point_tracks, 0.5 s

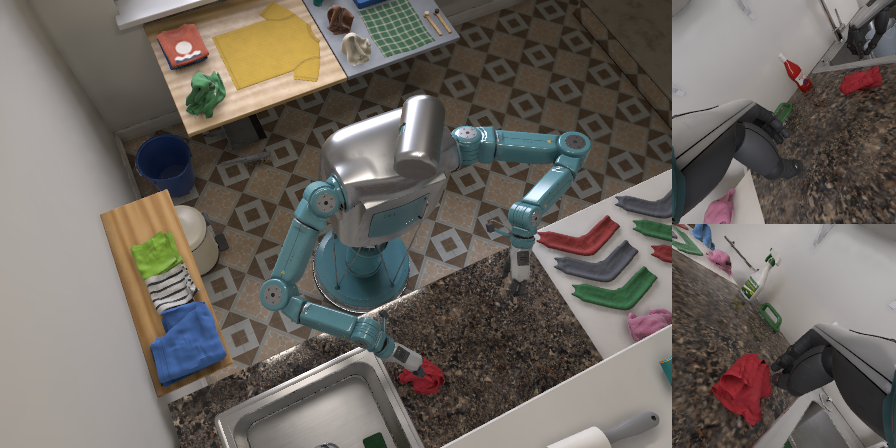R 231 422 1491, 29 54 79, 81 29 -50, 1, tips 13 38 123, 23 53 126, 3 55 126. L 509 173 1498, -2 56 83, -8 -83 55, 40, tips 15 -20 125, 21 -74 125, 4 -74 125. Base. Camera 2539, 3 -40 -92
0: (406.1, 352.7, 1.396)
1: (410.3, 364.9, 1.497)
2: (416.7, 368.0, 1.486)
3: (0.013, 0.038, 0.123)
4: (0.023, 0.053, 0.126)
5: (0.003, 0.055, 0.126)
10: (520.7, 261.6, 1.398)
11: (504.8, 272.8, 1.515)
12: (510.3, 290.8, 1.482)
13: (0.015, -0.020, 0.125)
14: (0.021, -0.074, 0.125)
15: (0.004, -0.074, 0.125)
base: (0.000, 0.000, 0.000)

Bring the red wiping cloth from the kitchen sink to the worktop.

0: (407.4, 362.4, 1.416)
1: (397.9, 366.1, 1.530)
2: (412.7, 376.6, 1.513)
3: (0.014, 0.023, 0.123)
4: (0.022, 0.070, 0.126)
5: (0.004, 0.070, 0.126)
